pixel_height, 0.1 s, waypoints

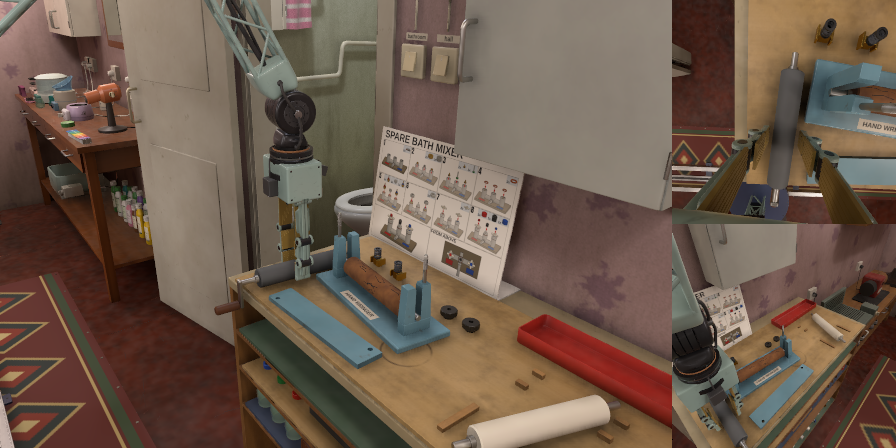R -92 546 1090, 0 100 0, 51 0 -86, 56. Base. Camera 591, 0 38 92, 100 0 0

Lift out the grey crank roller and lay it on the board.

R294262045500499500504
